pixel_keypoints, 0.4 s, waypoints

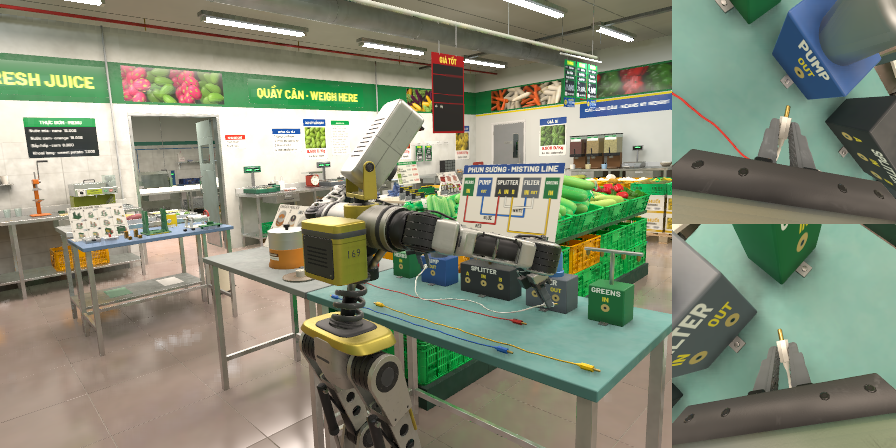R 673 250 1421, 50 86 10, 4 10 -99, 15. L 356 163 1781, 32 85 43, 93 -21 -29, 15. Base. Camera 552, -5 -99 -15

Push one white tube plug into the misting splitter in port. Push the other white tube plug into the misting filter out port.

R692566501704611504708613515 L598530464612567458606568458 B500500500
